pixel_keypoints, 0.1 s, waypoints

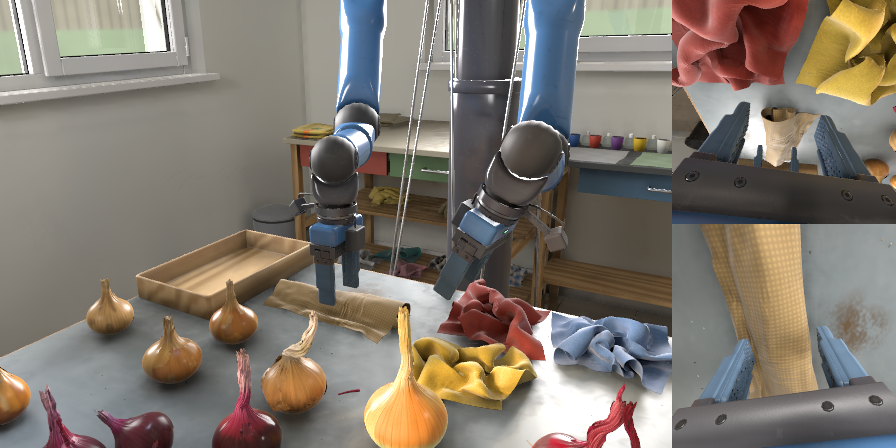R 6 110 998, 4 95 31, 52 -28 80, 68. L 181 82 871, -33 80 50, -60 24 -77, 70. Base. Camera 452, -3 -95 -31

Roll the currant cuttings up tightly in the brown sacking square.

R500504503489617503515588503 L655484500606595500632568500 B500500500
